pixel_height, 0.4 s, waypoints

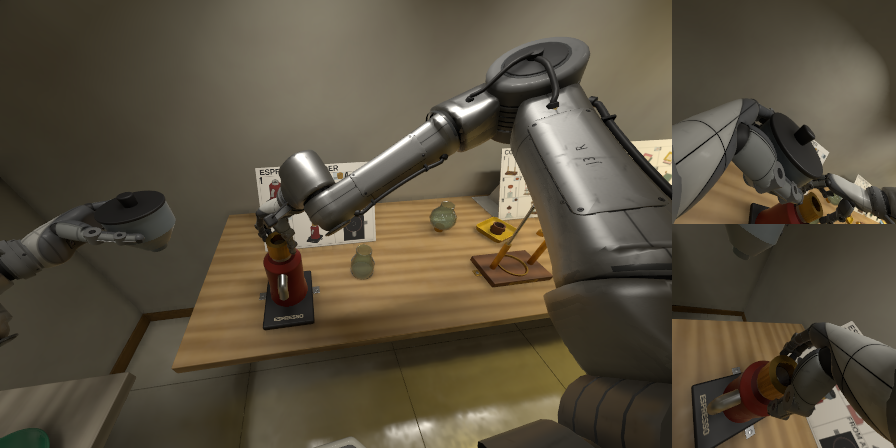R -142 389 403, 2 100 0, -78 1 62, 71, tips 11 7 134, 26 94 135, 7 94 135, -11 44 71. L -383 270 350, 92 15 36, 37 0 -93, 98, tips 9 6 133, 25 -109 135, 7 -107 135, -11 -107 132. Base. Head -13 39. Camera 608, 0 63 77, 100 0 0

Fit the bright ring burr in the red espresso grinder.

R278241220500439501501t500500500i500500500m500500500r500500499 L140217338500500500486t497455500i498520503m499518499r501505501 B500501500 E501498
